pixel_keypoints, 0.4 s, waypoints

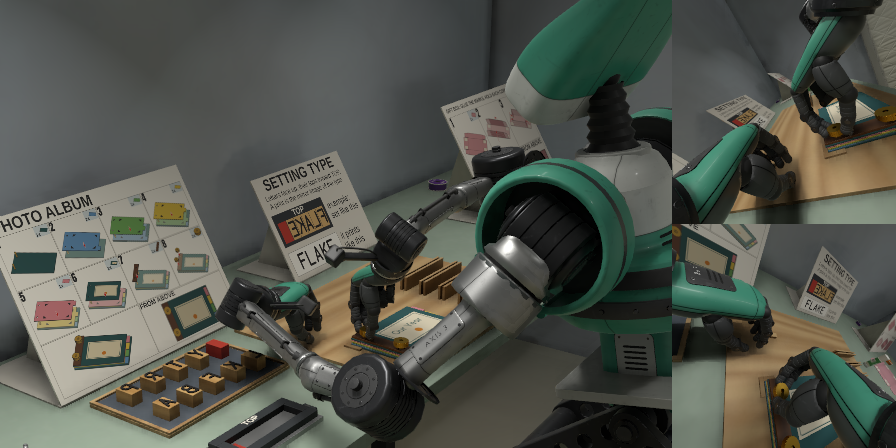R 52 175 1738, -1 95 32, -31 -30 90, 17, tips 15 32 124, 24 63 125, 6 65 125, -10 43 56, -22 42 51. L -43 182 1764, 32 70 64, -27 72 -64, 12, tips 15 -34 124, 21 -61 126, 4 -61 125, -12 -61 122, -28 -64 109. Base. Camera 1522, 0 -95 -31

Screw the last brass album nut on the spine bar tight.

R531554501535661500524646502t500499500i500501500m500501500r500500500l500500500 L449596502470682498479648505t497517502i500500500m500500500l500500500 B500500500
